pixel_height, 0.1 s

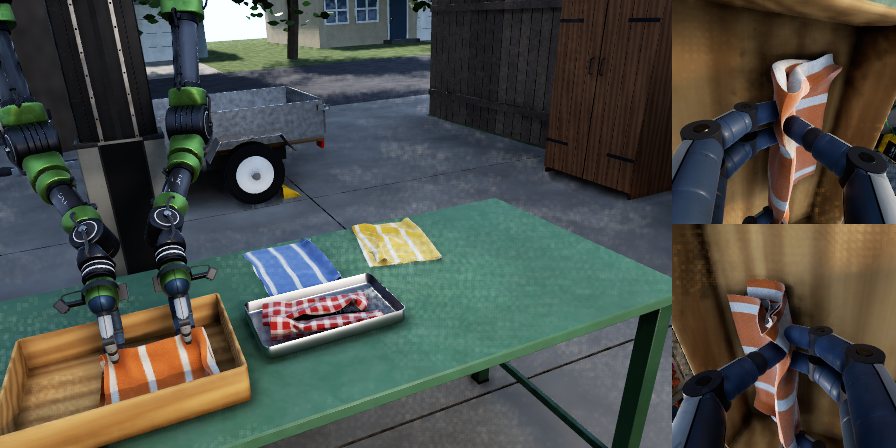R -455 587 798, 14 93 -35, -35 37 86, 0, tips 0 -6 142, 12 9 145, -12 8 145. L -328 586 849, 15 93 -35, 35 -38 -86, 0, tips 0 8 142, 12 -10 145, -12 -10 145. Base. Camera 673, -2 39 92, 100 5 0

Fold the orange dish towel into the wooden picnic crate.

R117359054t500509496i500492497m500492497 L187340054500500500499t500492496i500508497m500507497 B500500500
